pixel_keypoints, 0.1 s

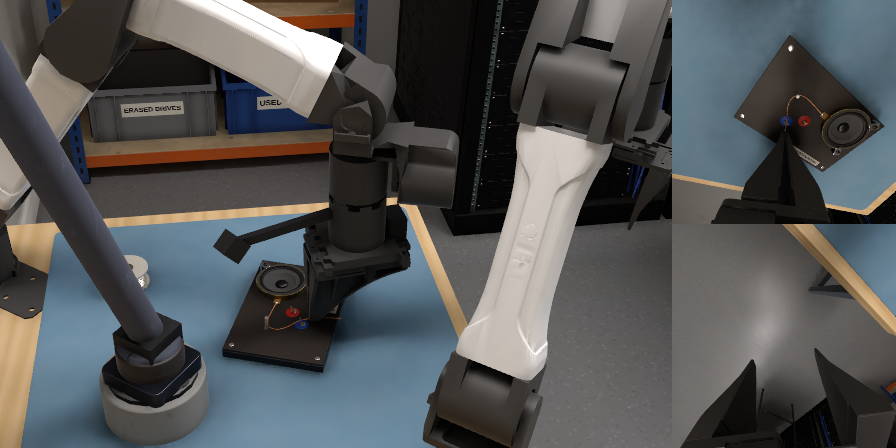R 284 -18 963, -4 81 58, -86 -33 40, 75. L -22 92 939, -1 82 58, -26 -56 79, 1. Camera 1508, 2 -82 -57

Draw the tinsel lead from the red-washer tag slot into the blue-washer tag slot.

L478491501476622499480637503
